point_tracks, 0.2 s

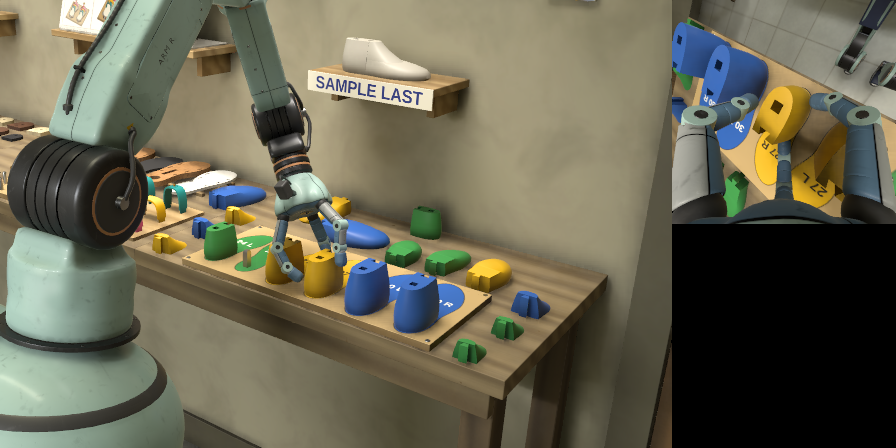R -22 67 1249, 29 94 -18, -67 33 66, 66, tips 0 -41 146, 36 20 147, -35 21 146. Base. Camera 552, 3 -94 -35
0: (299.5, 194.0, 1.271)
1: (339.3, 257.1, 1.221)
2: (303.1, 273.4, 1.277)
3: (0.000, -0.041, 0.146)
4: (0.036, 0.020, 0.147)
5: (-0.035, 0.021, 0.146)
base: (0.000, 0.000, 0.000)

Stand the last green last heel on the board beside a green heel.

0: (299.6, 191.0, 1.269)
1: (339.7, 254.0, 1.218)
2: (303.0, 270.7, 1.276)
4: (0.036, 0.021, 0.147)
5: (-0.036, 0.021, 0.146)
